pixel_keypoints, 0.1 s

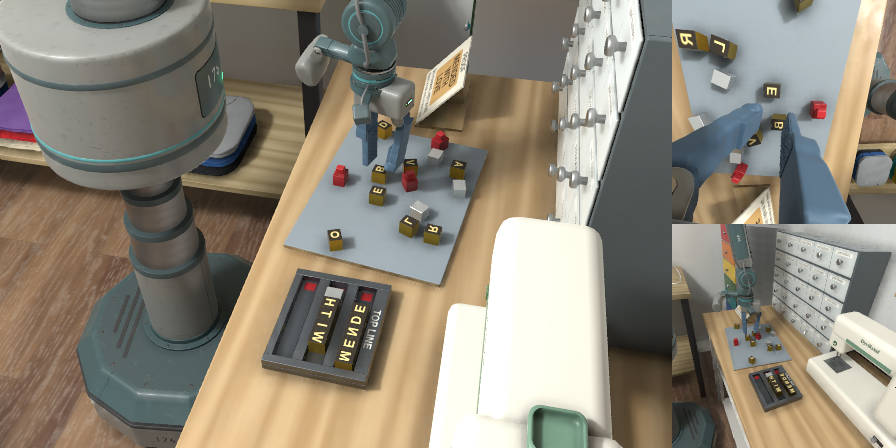R 60 -110 1181, 3 72 69, -84 -36 41, 28. Camera 1581, -2 -71 -70

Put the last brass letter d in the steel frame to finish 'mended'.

R542267544553365542529350543
